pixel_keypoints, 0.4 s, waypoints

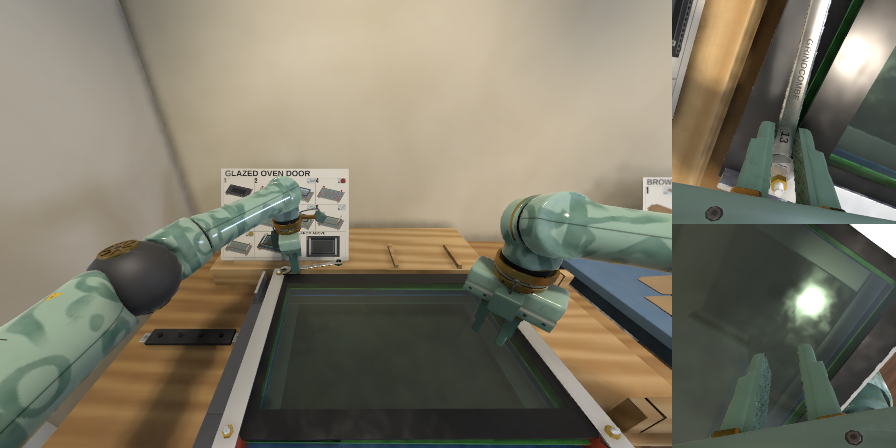R 263 182 384, 0 87 50, 69 36 -63, 24. L -111 114 613, 4 86 52, 19 50 -85, 17. Base. Head 0 30. Camera 536, 0 -87 -50

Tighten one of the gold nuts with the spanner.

R679579499 L450506498457564509458557487 B500500500
